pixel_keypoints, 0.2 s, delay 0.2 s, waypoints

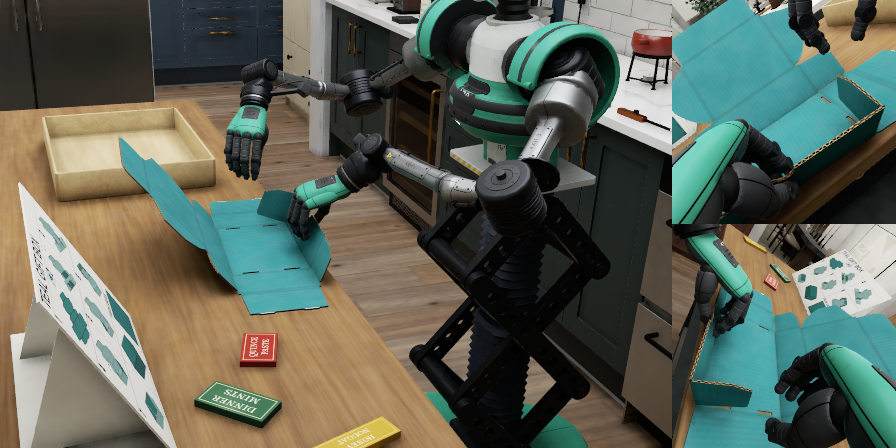R -171 -109 1774, -6 97 23, -10 23 -97, 26, tips 15 27 124, 21 68 125, 4 68 125, -12 68 122, -27 70 109. L -62 10 1689, -22 84 49, 97 13 22, 0, tips 16 -40 124, 23 -53 125, 4 -52 125, -12 -50 121, -27 -50 109. Base. Camera 1552, 2 -92 -39

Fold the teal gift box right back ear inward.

R397326527393410519387410523t500502499i500498500m500498500r500499500l500499500 L480431501473510501463508501t504467482i497519491m500507497r501505498l500499500 B500500500
